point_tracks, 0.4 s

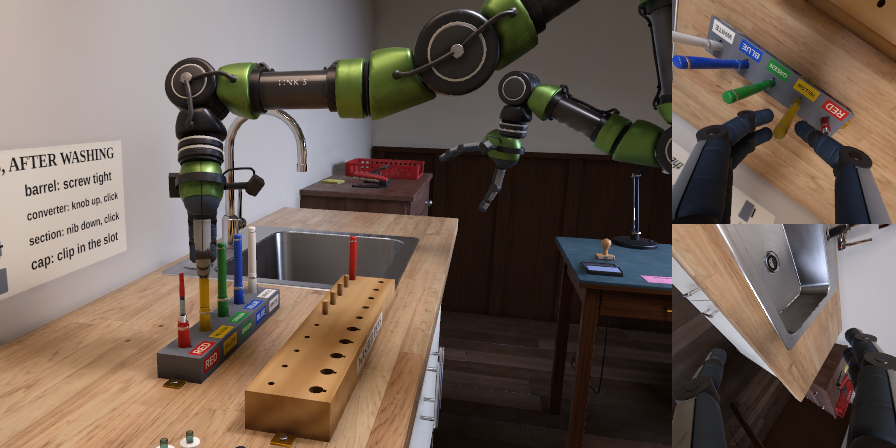R 300 -101 1348, -58 58 57, -53 -80 28, 126, tips 0 -75 146, 12 74 147, -12 74 147. L -191 51 837, -8 89 45, 20 46 -86, 23, tips 0 20 146, 12 -20 146, -12 -20 146. Base. Camera 365, 2 -98 -20
0: (503.1, 145.3, 1.280)
1: (483.5, 204.4, 1.328)
2: (446.3, 155.1, 1.369)
3: (0.000, -0.075, 0.146)
4: (0.012, 0.074, 0.147)
5: (-0.012, 0.074, 0.147)
10: (200.5, 181.9, 0.783)
11: (202.3, 266.5, 0.819)
12: (202.1, 251.1, 0.856)
13: (0.000, 0.020, 0.146)
14: (0.012, -0.020, 0.146)
15: (-0.012, -0.020, 0.146)
base: (0.000, 0.000, 0.000)

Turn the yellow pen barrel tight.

0: (503.2, 145.3, 1.280)
1: (483.5, 204.4, 1.328)
2: (446.3, 155.1, 1.369)
10: (223.1, 179.8, 0.808)
11: (217.7, 263.6, 0.835)
12: (191.3, 253.3, 0.844)
14: (0.012, -0.019, 0.146)
